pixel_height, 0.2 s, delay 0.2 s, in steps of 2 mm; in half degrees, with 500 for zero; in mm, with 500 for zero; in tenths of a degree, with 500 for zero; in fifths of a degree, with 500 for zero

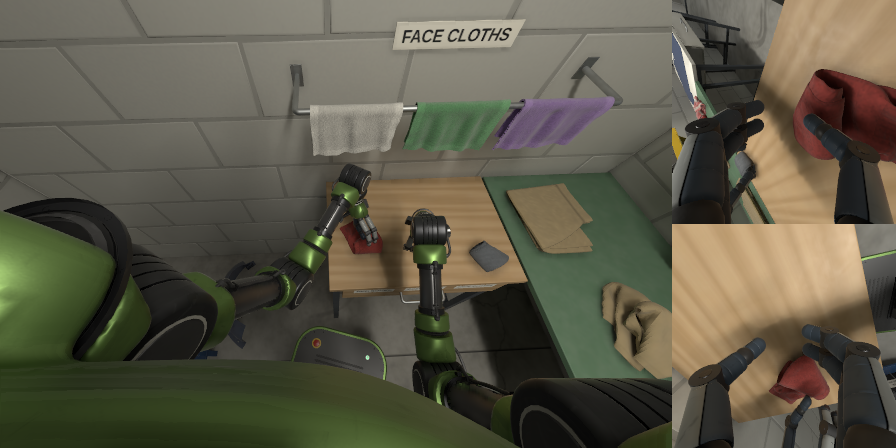R 257 730 362, 3 100 8, -34 9 -94, 40, tips 0 -29 145, 12 28 147, -12 28 147. L 108 747 373, 34 73 -60, -34 69 64, 43, tips 0 31 146, 12 -30 147, -12 -30 147. Base. Head 14 60. Camera 1637, 0 87 50, 100 0 0

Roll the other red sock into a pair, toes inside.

R410238454500500500501t500500500i500501501m500500500 L367239446532511515499t500500500i500500500m500500500 B500500500
